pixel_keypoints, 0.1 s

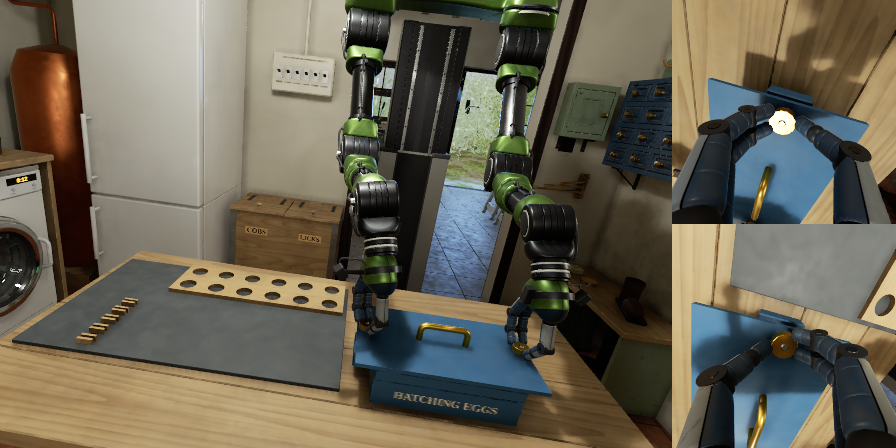R 61 188 719, -15 89 44, -29 -46 84, 21, tips 0 -20 145, 12 17 146, -12 18 146. L 355 230 702, -12 89 44, 5 45 -89, 21, tips 0 20 145, 12 -18 146, -12 -19 147. Base. Camera 501, 12 -94 -32

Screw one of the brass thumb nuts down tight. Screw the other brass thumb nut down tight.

R542566500532650509527636491t500506498i500496499m500496499 L709603498688686508682671489t500496499i500504499m500505499 B500500500
